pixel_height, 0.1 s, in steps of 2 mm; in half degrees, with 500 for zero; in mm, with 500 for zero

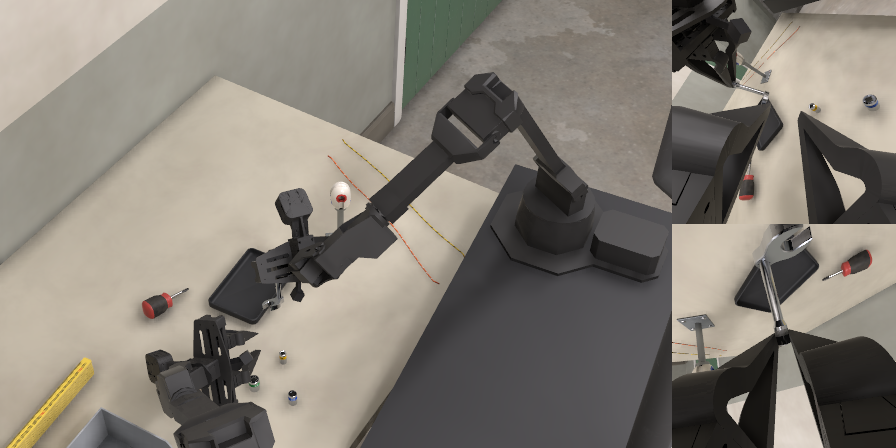R -100 1381 1251, -43 67 60, -87 -15 -46, 11. L -136 1406 1097, 49 42 76, 13 83 -54, 27. Camera 2268, 0 72 70, 100 0 0

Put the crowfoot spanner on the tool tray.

R266251439521504501495 L248346432500500500500
